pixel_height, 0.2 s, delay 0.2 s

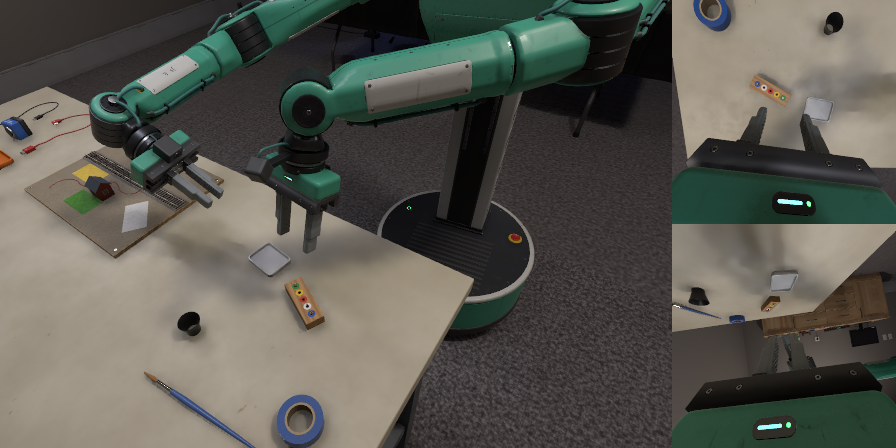R -242 417 514, 76 50 -42, 48 0 88, 18. L -88 430 422, -18 97 -19, -73 0 68, 50. Camera 557, -4 70 72, 100 6 0

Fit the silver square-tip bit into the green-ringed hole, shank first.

done
